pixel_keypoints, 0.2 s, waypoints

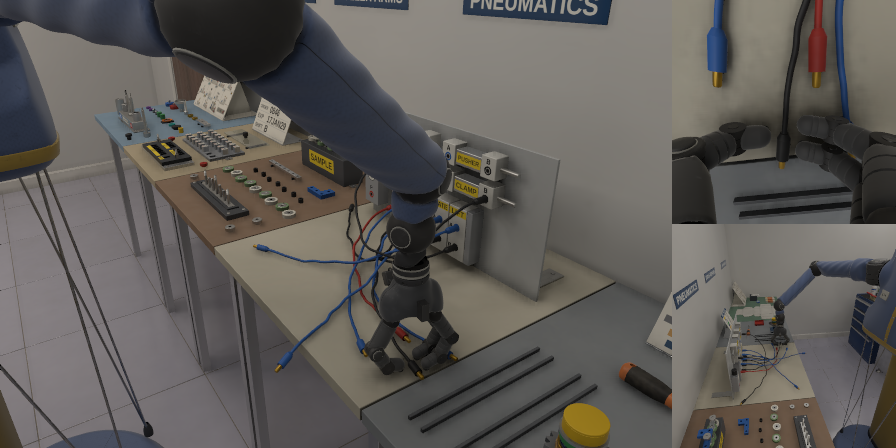R 132 249 943, 5 92 40, 93 -19 31, 25, tips 0 -25 158, 15 22 159, -15 24 160. Base. Camera 639, -3 -90 -43

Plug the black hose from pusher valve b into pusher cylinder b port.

R573624500564716500583707499t500502501i500499501m500497500 B500500500
